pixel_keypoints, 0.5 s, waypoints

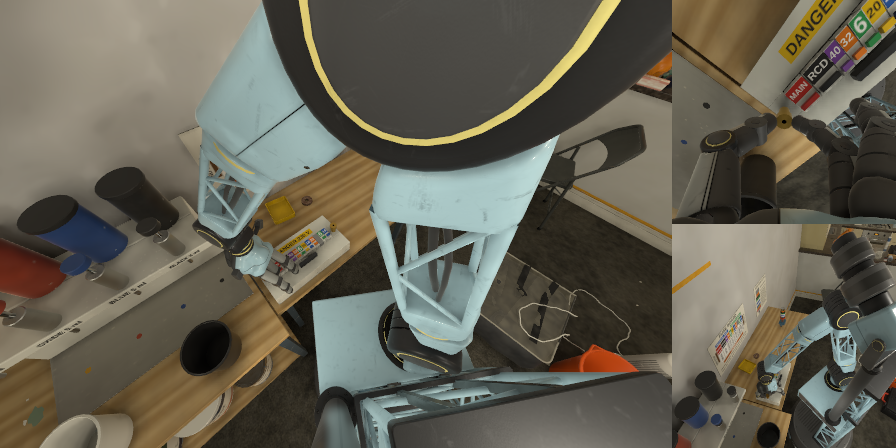R -225 150 682, 0 55 83, 98 17 -11, 19, tips 0 -22 176, 30 94 176, 0 21 178, -30 94 176. Camera 757, 0 -55 -83

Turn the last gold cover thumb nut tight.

R412545490418577478433565505t500494500i500517491m500505500r500517491
